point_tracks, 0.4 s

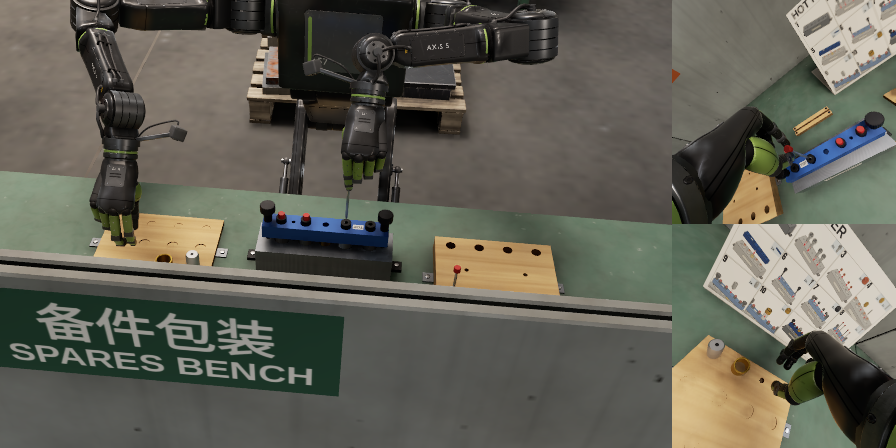R -378 14 1393, -4 73 68, -7 67 -73, 25, tips 15 27 125, 24 67 125, 6 67 125, -10 40 66, -22 39 59. L 25 -78 1343, -7 73 68, 8 -67 73, 1, tips 15 -35 124, 16 -57 125, 7 -44 69, -9 -40 62, -20 -38 56. Base. Camera 1869, 4 -73 -68
0: (119.9, 180.2, 1.312)
1: (133.2, 222.2, 1.410)
2: (126.4, 239.0, 1.376)
3: (0.015, 0.027, 0.125)
4: (0.024, 0.067, 0.125)
5: (0.006, 0.067, 0.125)
6: (-0.010, 0.040, 0.066)
7: (-0.022, 0.039, 0.059)
10: (355.3, 123.9, 1.262)
11: (349.7, 175.5, 1.351)
12: (348.9, 183.0, 1.336)
13: (0.015, -0.035, 0.124)
14: (0.016, -0.057, 0.125)
15: (0.007, -0.044, 0.069)
16: (-0.009, -0.040, 0.062)
17: (-0.020, -0.038, 0.056)
base: (0.000, 0.000, 0.000)

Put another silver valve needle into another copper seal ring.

0: (119.9, 180.2, 1.312)
1: (133.1, 222.1, 1.410)
2: (126.4, 238.9, 1.376)
3: (0.015, 0.026, 0.125)
7: (-0.021, 0.039, 0.059)
10: (355.1, 126.2, 1.265)
11: (349.8, 177.8, 1.354)
12: (349.0, 184.9, 1.339)
13: (0.016, -0.046, 0.121)
14: (0.018, -0.047, 0.122)
15: (0.006, -0.044, 0.069)
16: (-0.010, -0.041, 0.062)
17: (-0.019, -0.038, 0.056)
